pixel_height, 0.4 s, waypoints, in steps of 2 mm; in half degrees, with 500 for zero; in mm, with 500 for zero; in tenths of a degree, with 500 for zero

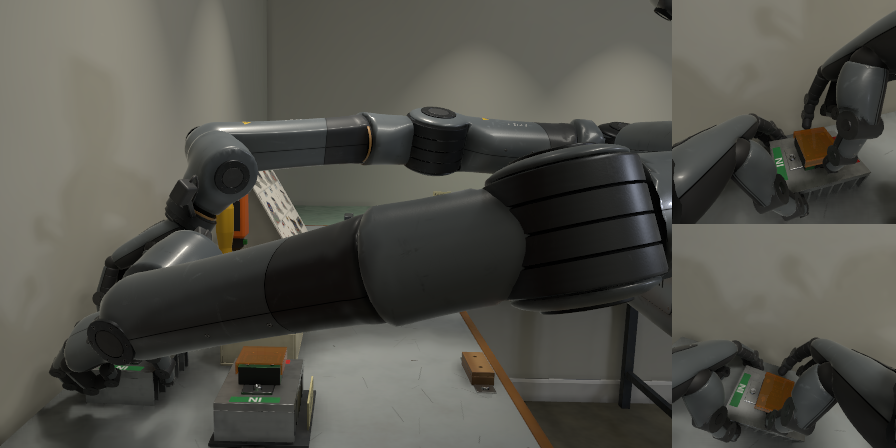R -242 236 716, 1 98 -22, -96 7 26, 36, tips 16 9 124, 26 78 125, 6 45 64, -14 43 57. L -243 282 666, 2 81 58, 100 -1 -2, 79, tips 17 2 123, 28 -95 125, 6 -93 125, -13 -42 57. Base. Camera 1160, 0 15 99, 100 -1 0

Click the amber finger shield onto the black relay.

R137276490500500500511t501495500i501511500m500499510r500498509 L118363449500500500517t500511499i501491499m500486499r500502508 B500500500
